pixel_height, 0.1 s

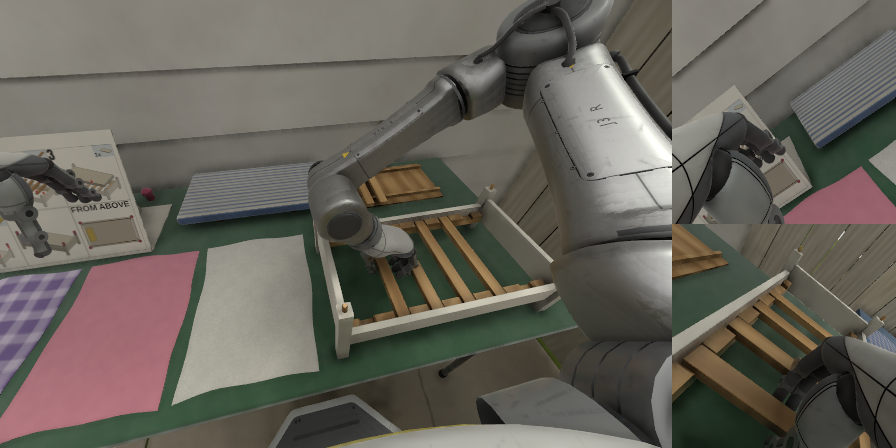R 106 441 296, 0 100 -1, 97 0 23, 33, tips 14 26 134, 25 75 135, 7 75 135, -11 76 132. L -435 275 275, 0 100 0, 21 0 -98, 104, tips 9 10 133, 25 -112 135, 6 -113 135, -11 -113 131. Base. Head -12 46. Camera 507, 0 72 69, 100 0 0

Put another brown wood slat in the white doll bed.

R383263073500500500499t500500500i500500500m500500500r500500500 L068218232 B500500500 E500500
